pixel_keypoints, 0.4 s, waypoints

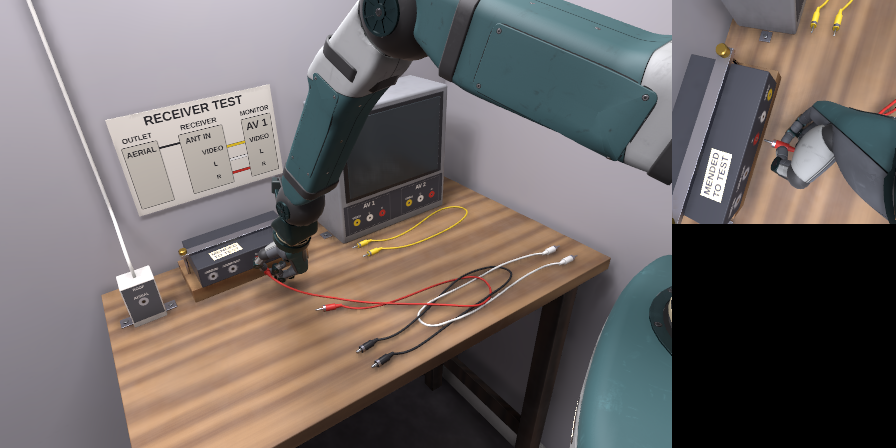R -143 96 889, -77 44 46, 63 45 63, 0, tips 18 37 106, 18 58 108, 7 45 63. Camera 568, -8 -85 -52

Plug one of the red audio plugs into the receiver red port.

R466522509419565507429571509t501510494i502490494m500500500
